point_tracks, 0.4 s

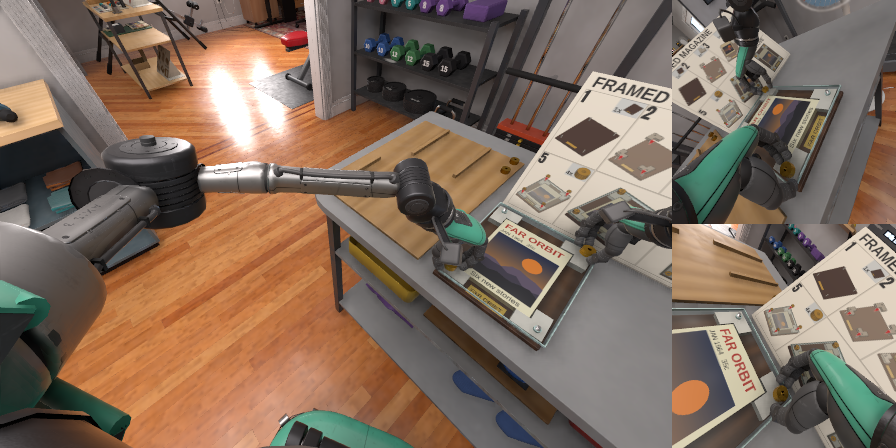R 492 49 531, 5 66 75, 28 -73 63, 29, tips 15 25 124, 24 69 126, 6 69 125, -10 41 64, -21 38 58. L 221 75 523, 4 66 75, -99 13 -7, 29, tips 15 -25 124, 24 -69 125, 6 -69 126, -10 -39 65, -22 -39 59. Base. Head 19 42. Camera 1296, -4 -66 -75
0: (636.5, 204.3, 0.441)
1: (592.6, 258.7, 0.516)
2: (585.0, 238.7, 0.546)
3: (0.015, 0.025, 0.124)
4: (0.024, 0.069, 0.126)
5: (0.006, 0.069, 0.125)
6: (-0.010, 0.041, 0.064)
7: (-0.021, 0.038, 0.058)
10: (471.2, 220.0, 0.433)
11: (438.1, 264.0, 0.521)
12: (462.6, 260.4, 0.525)
13: (0.015, -0.025, 0.124)
14: (0.024, -0.069, 0.125)
15: (0.006, -0.069, 0.126)
16: (-0.010, -0.039, 0.065)
17: (-0.022, -0.039, 0.059)
base: (0.000, 0.000, 0.000)
head: (0.340, 0.739)

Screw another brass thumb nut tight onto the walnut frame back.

0: (639.0, 204.1, 0.441)
1: (603.6, 257.1, 0.517)
2: (577.3, 239.4, 0.546)
4: (0.024, 0.068, 0.126)
6: (-0.010, 0.041, 0.065)
7: (-0.021, 0.039, 0.059)
10: (472.3, 220.7, 0.433)
11: (446.4, 271.7, 0.511)
12: (455.8, 254.2, 0.536)
13: (0.016, -0.025, 0.124)
16: (-0.010, -0.040, 0.066)
17: (-0.021, -0.039, 0.059)
head: (0.340, 0.737)
